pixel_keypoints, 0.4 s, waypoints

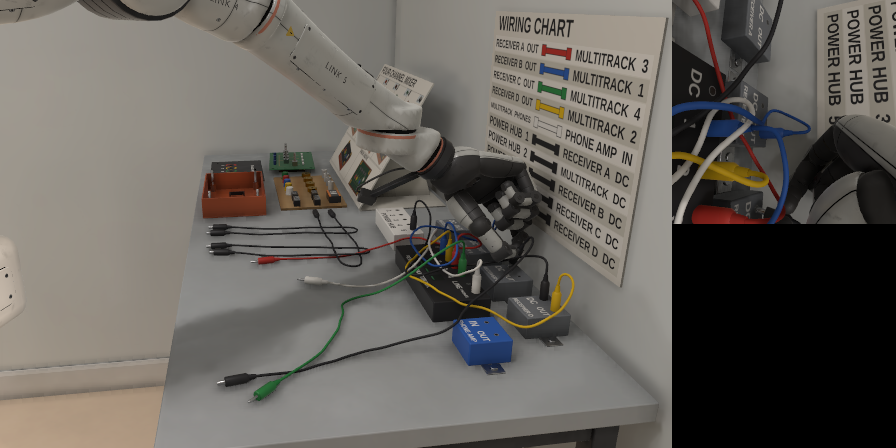R 282 48 944, 55 82 -13, 60 -28 75, 0, tips 25 53 155, 26 79 157, 10 64 88, -15 61 79, -32 59 72. Base. Camera 422, 0 -94 -34

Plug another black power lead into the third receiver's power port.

R640453498683552497689545501t500507497i501493497m500500501r500500500l501500500 B500500500
